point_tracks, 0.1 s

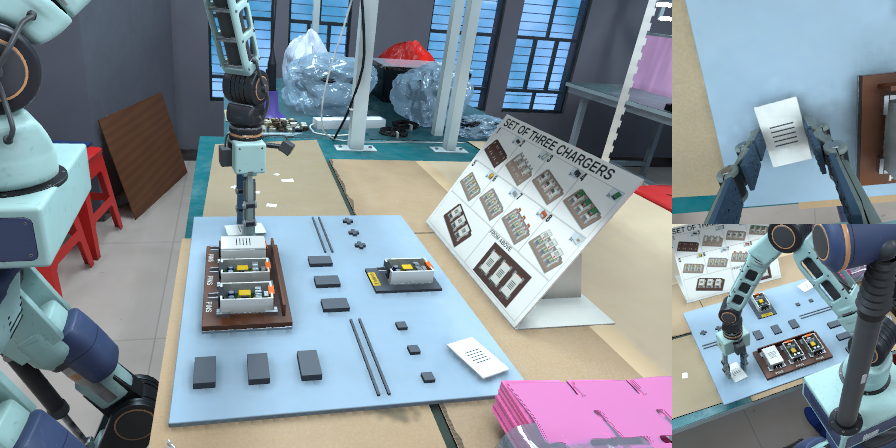R -189 -4 1082, -7 91 41, 35 41 -84, 49. Base. Camera 489, 8 -91 -41
0: (244.8, 166.6, 1.033)
1: (241.5, 214.7, 1.111)
2: (248.2, 228.2, 1.053)
base: (0.000, 0.000, 0.000)

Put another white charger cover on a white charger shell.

0: (245.1, 163.4, 1.029)
1: (242.1, 212.6, 1.104)
2: (248.1, 224.5, 1.053)
